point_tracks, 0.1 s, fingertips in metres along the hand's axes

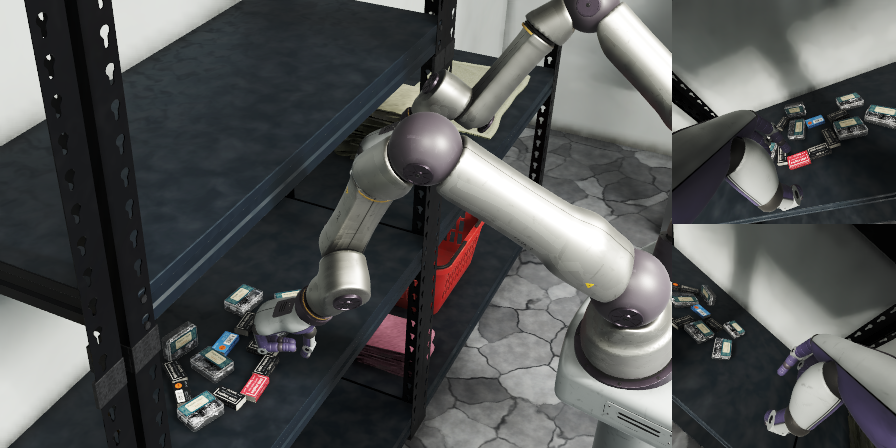R 84 -72 1892, 0 83 56, -94 -19 27, 28, tips 17 17 137, 26 86 139, 5 37 99, -11 31 89. L -86 211 1626, 5 69 72, 97 13 -20, 25, tips 17 -18 137, 25 -84 139, 5 -37 99, -11 -31 89. Camera 1811, 0 -83 -56
0: (379.1, 133.9, 1.825)
1: (388.9, 189.1, 1.886)
2: (366.0, 184.9, 1.899)
3 thumb: (0.017, 0.017, 0.137)
4 index: (0.026, 0.086, 0.139)
5 middle: (0.005, 0.037, 0.099)
6 ring: (-0.011, 0.031, 0.089)
10: (278.1, 302.1, 1.540)
11: (297.8, 348.6, 1.621)
12: (272.3, 344.5, 1.630)
13 thumb: (0.017, -0.018, 0.137)
14 index: (0.025, -0.084, 0.139)
15 middle: (0.005, -0.037, 0.099)
16 ring: (-0.011, -0.031, 0.089)

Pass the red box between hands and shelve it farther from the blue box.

0: (379.1, 133.9, 1.826)
1: (386.8, 188.8, 1.887)
2: (368.1, 185.3, 1.898)
3 thumb: (0.017, 0.019, 0.137)
4 index: (0.026, 0.082, 0.139)
5 middle: (0.005, 0.037, 0.098)
6 ring: (-0.011, 0.031, 0.088)
10: (253.5, 315.9, 1.560)
11: (270.1, 356.3, 1.649)
12: (255.3, 354.5, 1.653)
13 thumb: (0.018, -0.032, 0.135)
14 index: (0.024, -0.064, 0.135)
15 middle: (0.005, -0.035, 0.094)
16 ring: (-0.011, -0.030, 0.085)
